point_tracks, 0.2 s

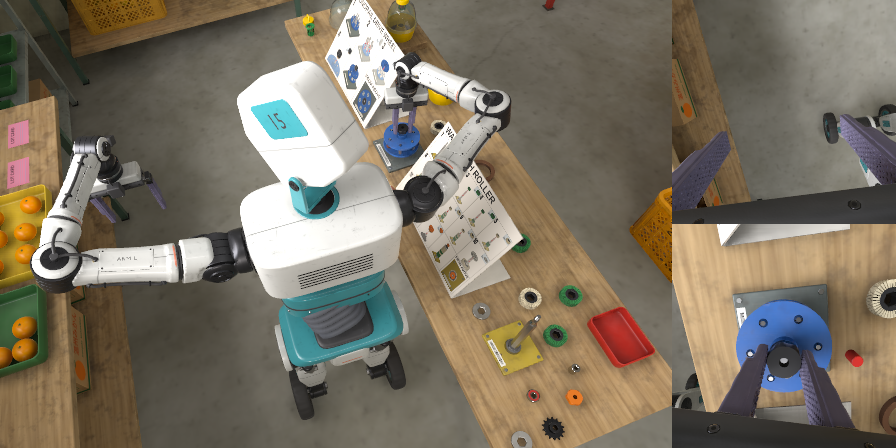R 221 -317 1584, 5 52 85, 99 -10 1, 38. L -548 -38 1318, 5 52 85, 96 -27 11, 128. Base. Camera 1313, -5 -52 -85
0: (404.2, 101.0, 1.482)
1: (393.0, 128.6, 1.584)
2: (410.2, 126.8, 1.584)
10: (117.7, 183.6, 1.215)
11: (163.4, 202.0, 1.326)
12: (109.9, 216.5, 1.309)
base: (0.000, 0.000, 0.000)

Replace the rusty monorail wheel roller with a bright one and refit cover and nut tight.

0: (404.2, 101.0, 1.482)
1: (392.8, 131.5, 1.577)
2: (410.2, 124.0, 1.591)
10: (117.8, 183.6, 1.215)
11: (163.5, 202.0, 1.326)
12: (110.0, 216.6, 1.309)
